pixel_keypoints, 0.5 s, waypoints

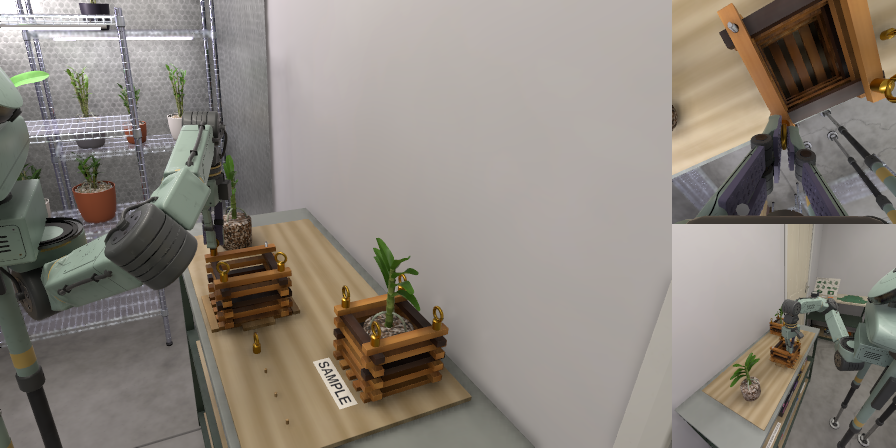R -272 34 1061, -2 91 41, -5 40 -91, 5. Base. Camera 1454, 2 -91 -41

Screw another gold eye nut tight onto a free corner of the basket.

R372445501380516507373527493 B500500500
